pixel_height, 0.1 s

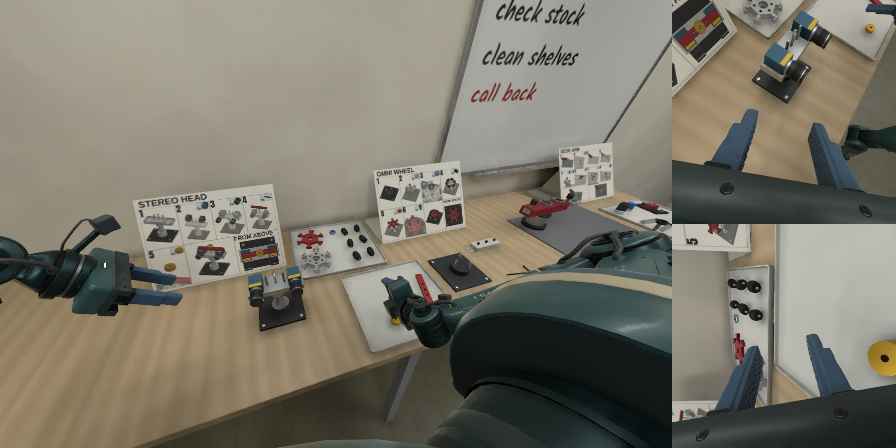R 151 509 417, -13 53 84, 40 80 -45, 44. L -318 345 284, 51 75 43, 64 0 -77, 50. Base. Camera 594, 0 56 83, 100 0 0

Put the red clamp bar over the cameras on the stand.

R403285077494477459500 L169288249500500500500 B500500500
